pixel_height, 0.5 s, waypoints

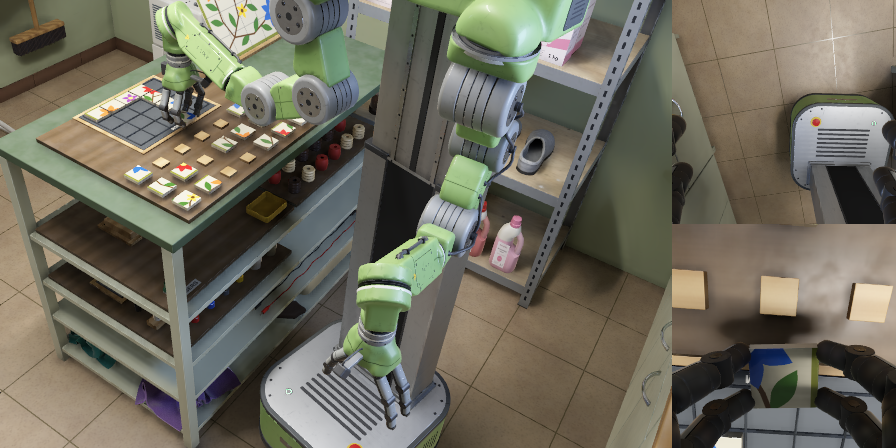R -306 969 1487, 1 100 0, -46 0 -89, 41, tips 18 -28 146, 18 29 146, -18 29 146, -18 -29 146. L 133 984 700, 0 100 0, -72 0 69, 126, tips 18 74 147, 18 -74 147, -18 -74 147, -18 74 147. Base. Camera 1034, 5 66 75, 100 -8 0

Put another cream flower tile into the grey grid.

R184105065500398501485t500515495i500477492m500477493r500523493 L365388050 B500500500
